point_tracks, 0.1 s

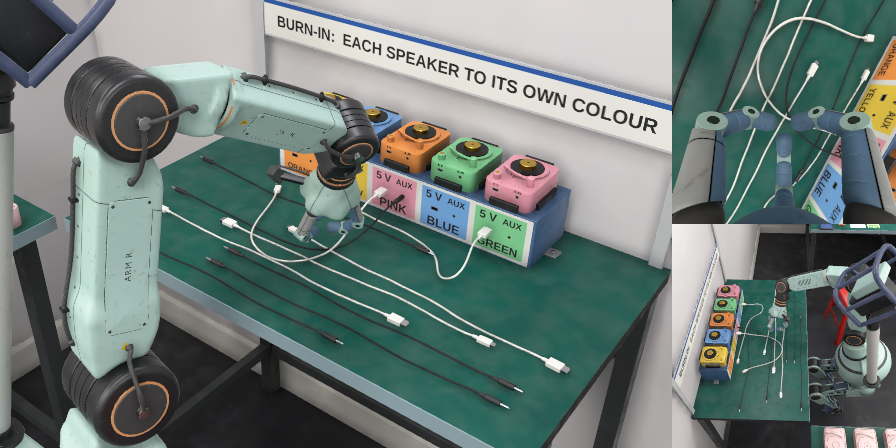R -26 5 1380, -17 53 83, 63 -59 50, 19, tips 0 -18 132, 15 9 132, -15 8 133. Base. Camera 828, 1 -84 -54
0: (331.3, 185.1, 1.280)
1: (311.7, 232.9, 1.370)
2: (326.6, 219.3, 1.389)
3: (0.000, -0.018, 0.132)
4: (0.015, 0.009, 0.132)
5: (-0.015, 0.008, 0.133)
base: (0.000, 0.000, 0.000)

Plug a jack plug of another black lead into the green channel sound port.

0: (313.9, 184.0, 1.285)
1: (291.5, 233.4, 1.370)
2: (304.0, 218.8, 1.392)
